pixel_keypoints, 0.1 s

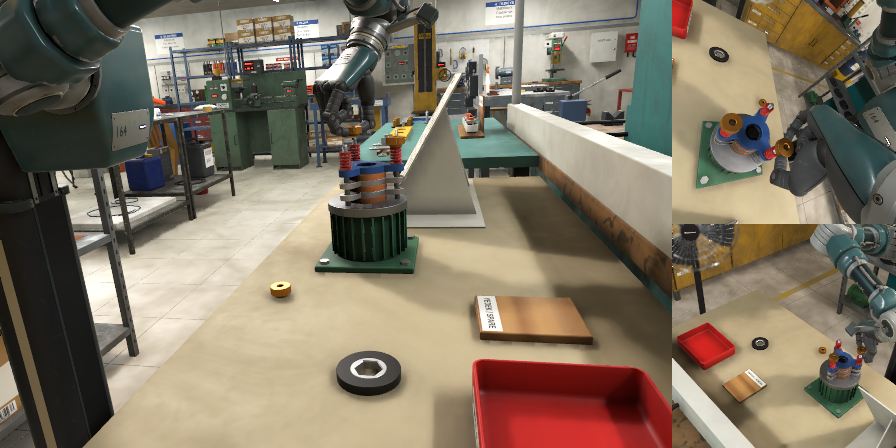R 24 -134 755, 7 96 27, -70 24 -67, 12, tips 18 28 107, 18 65 108, 6 44 63, -10 43 57, -22 42 52. Base. Camera 264, -7 -96 -28

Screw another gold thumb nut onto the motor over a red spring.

R510249500519369495510371505t500503498i500496498m500500502r500500501l500499501 B500500500
